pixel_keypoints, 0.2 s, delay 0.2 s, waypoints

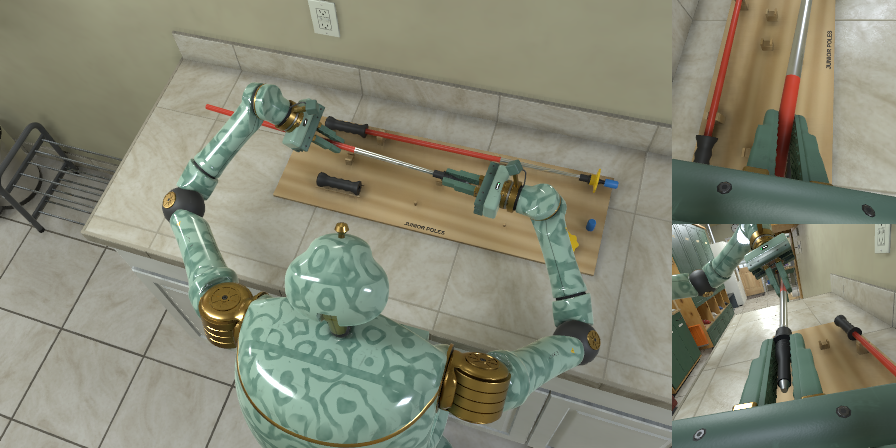R 250 -101 1552, -90 -30 30, 41 -83 39, 13. L 1 -184 1633, 77 39 51, -36 92 -17, 13. Base. Camera 1523, -13 -48 -87

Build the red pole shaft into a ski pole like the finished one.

R665454500610437501614426498 L457345503497387502500376501
